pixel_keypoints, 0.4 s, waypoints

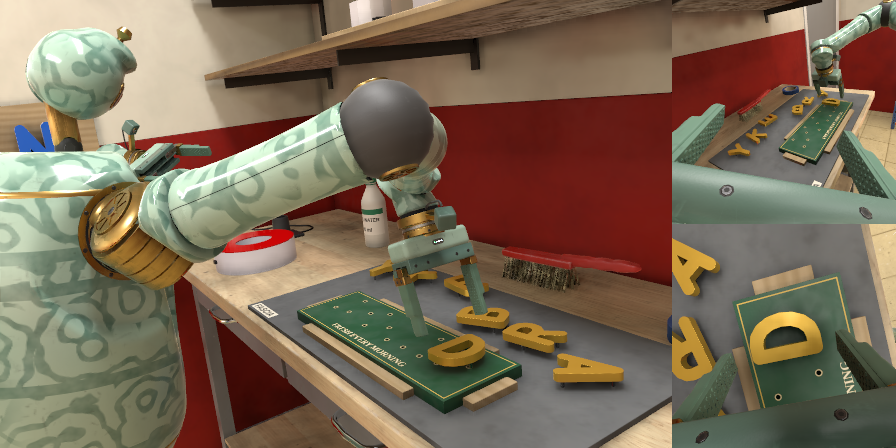R 162 131 791, 27 96 -9, -88 21 -44, 97. L -301 -119 1148, 91 6 -41, -36 60 -72, 110. Base. Camera 420, -12 -97 -23

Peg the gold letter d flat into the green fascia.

R594551501 L309411500 B500500500
